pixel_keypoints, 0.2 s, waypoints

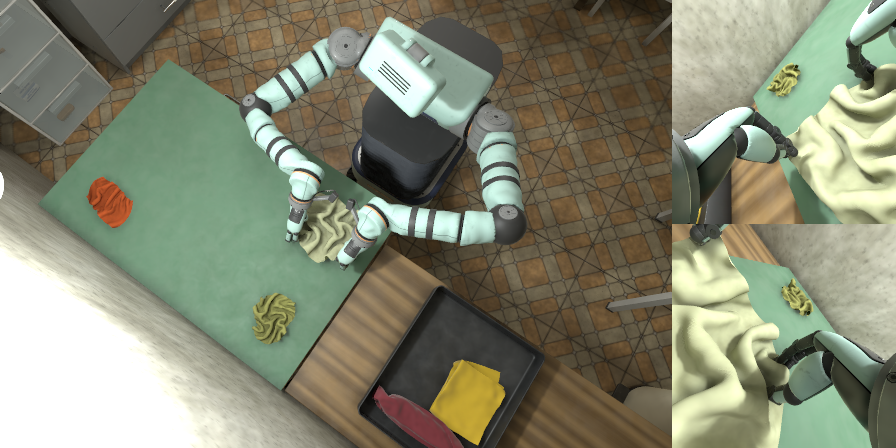R -105 17 1268, 0 26 97, -45 86 -23, 35, tips 12 15 105, 18 63 106, 3 64 105. L 27 93 1201, 0 25 97, 62 -76 20, 0, tips 10 -42 103, 17 -33 102, 2 -43 106. Base. Camera 1245, -1 -25 -97

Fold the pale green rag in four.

R459492502465500500459517503t501505500i500494500m500494500 L510536500512543501506556499t508472483i498515490m502513493 B500500500
